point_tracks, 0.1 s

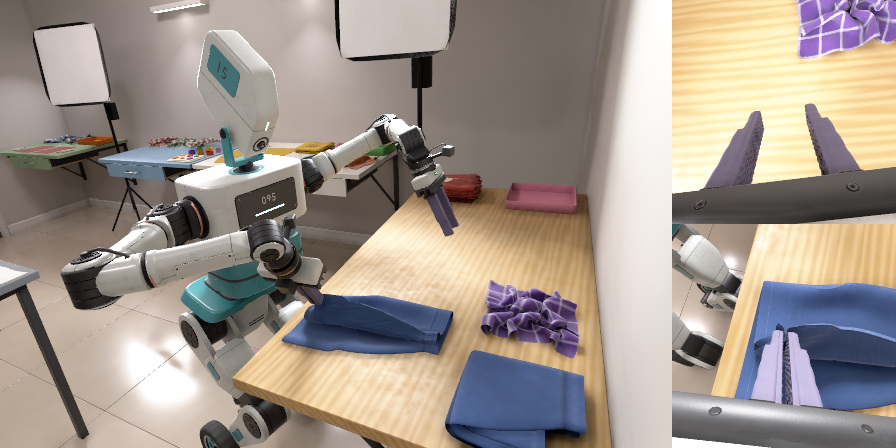R -46 169 944, 30 53 79, 91 8 -41, 4. L 311 8 1121, 44 89 14, -46 36 -81, 49. Base. Camera 1369, -8 -92 -38
0: (294.7, 273.8, 0.849)
1: (309.9, 296.0, 0.949)
2: (319.5, 297.7, 0.939)
10: (431.4, 186.4, 1.105)
11: (446.6, 230.8, 1.093)
12: (452.5, 221.6, 1.149)
base: (0.000, 0.000, 0.000)

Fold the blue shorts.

0: (289.7, 284.3, 0.835)
1: (307.7, 299.3, 0.941)
2: (317.9, 301.2, 0.930)
10: (431.4, 186.5, 1.105)
11: (446.6, 230.8, 1.093)
12: (452.6, 221.7, 1.149)
